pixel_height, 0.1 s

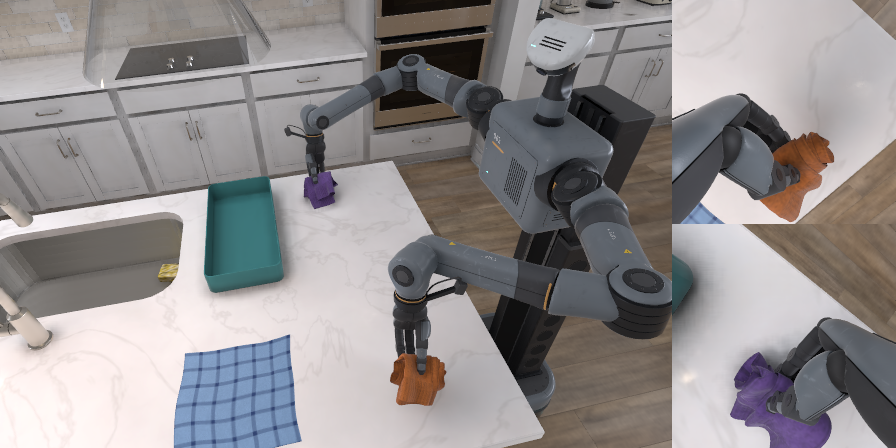R -115 852 1208, 11 64 -76, -9 77 64, 9, tips 16 24 125, 24 49 125, 6 51 124, -13 47 120. L 132 788 460, 2 64 -76, 2 -77 -64, 12, tips 17 -30 124, 25 -59 124, 6 -58 125, -13 -54 121. Base. Camera 899, -3 66 75, 100 5 0

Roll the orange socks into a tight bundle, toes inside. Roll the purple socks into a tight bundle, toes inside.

R314180036500500500491t505542484i498479490m500490495r500497498 L441377111500500500488t505465485i498519493m500511495r500502499 B500500500
